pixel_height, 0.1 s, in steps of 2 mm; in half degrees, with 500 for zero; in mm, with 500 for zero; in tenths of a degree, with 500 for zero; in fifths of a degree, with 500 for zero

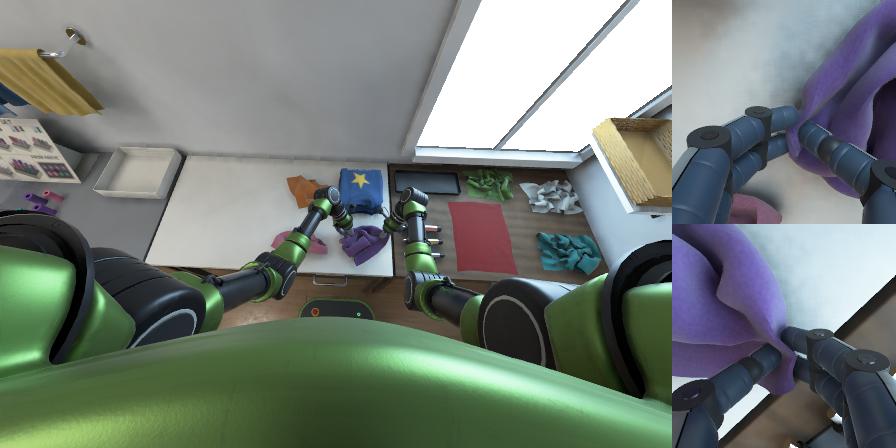R 220 919 363, -3 100 4, 72 -1 70, 0, tips 0 -10 146, 12 6 147, -12 7 147. L 31 920 376, 5 100 2, 76 -2 -64, 0, tips 0 17 143, 12 1 144, -12 -1 146. Base. Head 3 66. Camera 1740, 0 91 41, 100 0 0

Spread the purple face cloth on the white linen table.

R386230422515498497500t500527485i500478489m500478488 L342227424514508504500t500480491i500514492m500518490 B500500500
